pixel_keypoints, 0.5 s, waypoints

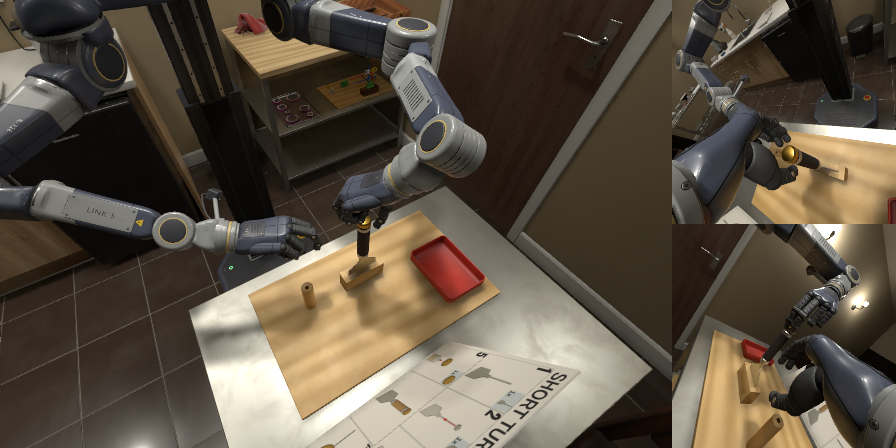R -66 49 665, 60 46 65, 79 -43 -43, 43, tips 15 18 124, 24 76 125, 6 76 125, -10 40 66, -21 39 60. L 53 -9 621, 3 63 78, 94 24 -23, 37, tips 15 -21 124, 24 -72 126, 7 -73 125, -10 -40 66, -21 -39 60. Base. Camera 1521, -4 -62 -78

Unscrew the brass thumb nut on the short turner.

R423493501455544503480524499t500500500i500500500m500500500r500500499l500500501 L530421500539495502516487498t500495500i500507500m500505500r500500499l500500500 B500500500
